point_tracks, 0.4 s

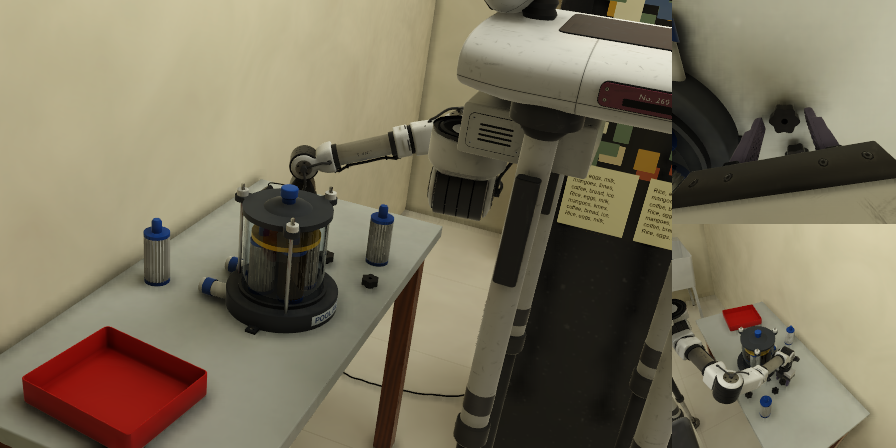R -93 61 1820, -10 89 44, 8 -43 90, 56. Base. Camera 880, 9 -90 -43
0: (299.8, 203.1, 1.768)
1: (293.8, 256.2, 1.786)
2: (297.9, 241.5, 1.854)
base: (0.000, 0.000, 0.000)

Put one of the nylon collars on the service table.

0: (302.3, 170.5, 1.731)
1: (295.9, 225.0, 1.750)
2: (300.3, 211.1, 1.818)
